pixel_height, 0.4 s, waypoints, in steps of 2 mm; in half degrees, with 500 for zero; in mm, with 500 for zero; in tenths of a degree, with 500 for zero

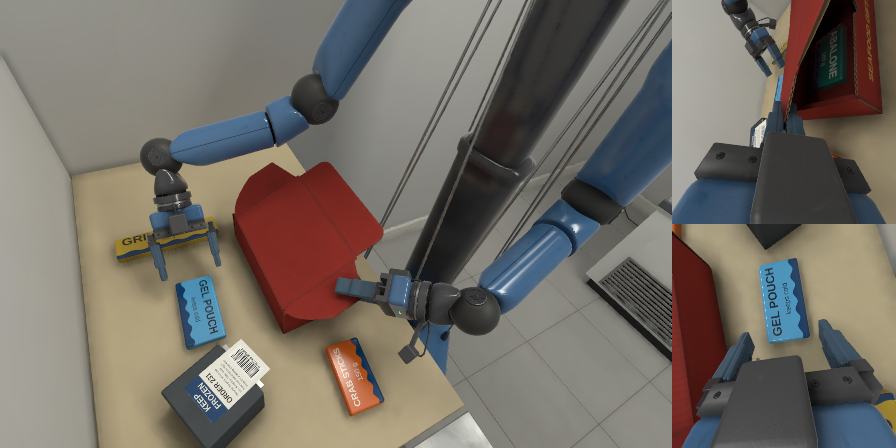R -223 641 428, 26 77 -59, -91 1 -40, 94. L 83 562 352, -89 32 32, 40 89 21, 8. Base. Camera 1559, 9 74 67, 99 -12 0

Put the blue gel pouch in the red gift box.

R193288459500500500500 L343287497501500500499 B500500500
